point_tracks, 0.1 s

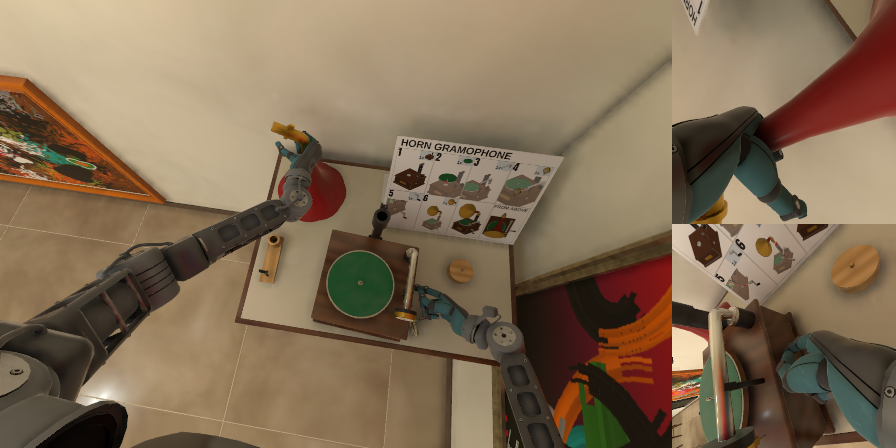R 196 210 812, -98 2 22, 19 -37 91, 0, tips 33 78 94, 27 113 120, 6 40 64, -10 37 59. L -113 -240 868, -52 -75 41, -85 51 -15, 23, tips 14 2 124, 19 -35 72, 6 -36 69, -9 -34 63. Base. Head 24 69. Camera 939, 0 -36 -93
0: (460.4, 306.0, 0.786)
1: (411.1, 306.5, 0.803)
2: (410.9, 301.8, 0.821)
3: (0.033, 0.078, 0.094)
4: (0.027, 0.113, 0.120)
5: (0.006, 0.040, 0.064)
6: (-0.010, 0.037, 0.059)
10: (315.7, 165.5, 0.819)
11: (287.4, 139.9, 0.865)
12: (300.9, 132.7, 0.872)
13: (0.014, 0.002, 0.124)
14: (0.019, -0.035, 0.072)
15: (0.006, -0.036, 0.069)
16: (-0.009, -0.034, 0.063)
base: (0.000, 0.000, 0.000)
head: (0.421, 1.198)

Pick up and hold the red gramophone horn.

0: (446.9, 302.6, 0.792)
1: (398.5, 304.3, 0.806)
2: (398.3, 299.6, 0.824)
4: (0.029, 0.110, 0.122)
10: (314.8, 165.3, 0.820)
11: (286.1, 139.7, 0.865)
12: (300.3, 132.3, 0.872)
14: (0.020, -0.037, 0.068)
15: (0.006, -0.039, 0.063)
16: (-0.010, -0.038, 0.060)
